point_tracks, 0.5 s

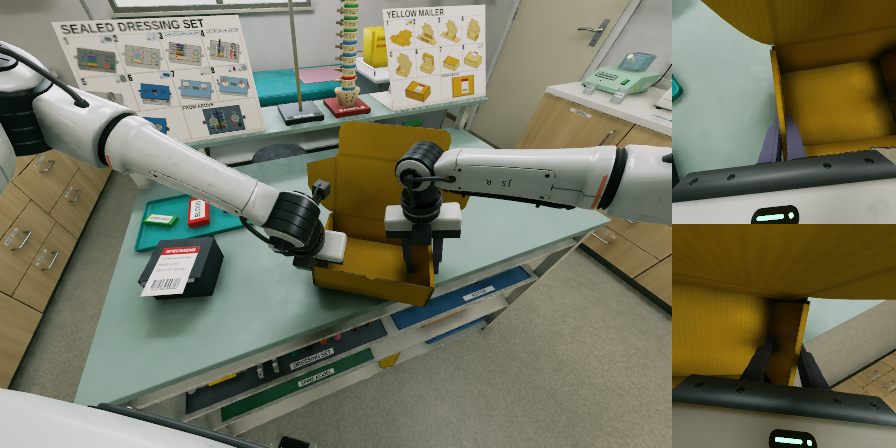R 193 95 552, 24 71 66, 95 -3 -32, 43. L -36 83 568, 9 34 94, 98 15 -15, 9. Base. Camera 497, 0 -70 -71
0: (420.5, 228.1, 0.473)
1: (406.8, 265.2, 0.562)
2: (436.4, 266.0, 0.542)
10: (310.2, 245.6, 0.456)
11: (325.6, 260.1, 0.566)
12: (313.6, 257.9, 0.570)
base: (0.000, 0.000, 0.000)

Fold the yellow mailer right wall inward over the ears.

0: (427.0, 230.4, 0.475)
1: (418.2, 267.3, 0.560)
2: (436.5, 267.7, 0.548)
10: (310.1, 248.9, 0.464)
11: (324.7, 263.1, 0.574)
12: (313.9, 261.1, 0.577)
